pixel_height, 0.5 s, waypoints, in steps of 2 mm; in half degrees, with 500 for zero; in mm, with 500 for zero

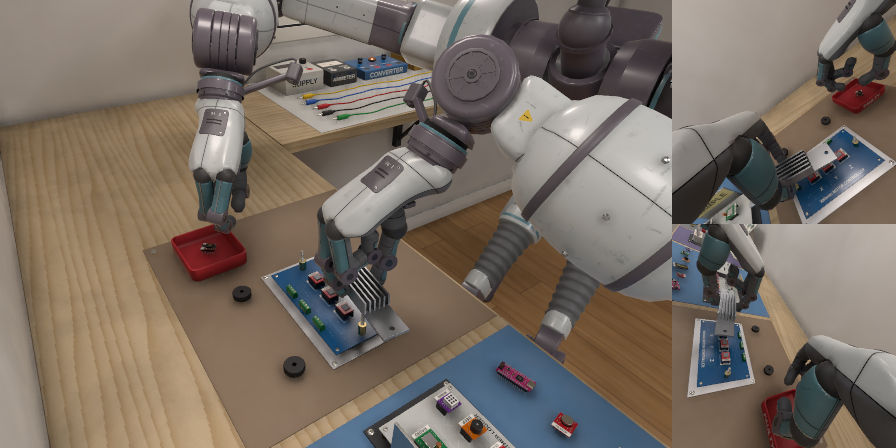R -146 388 573, 1 100 0, -15 0 -99, 11, tips 24 36 133, 26 81 135, 8 55 93. L 35 373 427, 1 100 0, 88 -1 47, 15, tips 21 -33 153, 23 -81 155, 9 -56 79. Camera 1322, 1 57 82, 100 -2 0

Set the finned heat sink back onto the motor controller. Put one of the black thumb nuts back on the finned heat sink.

R223214467500526501499t500500500i500500500m500500500 L329262464499489501485t503473492i505526491m500500500
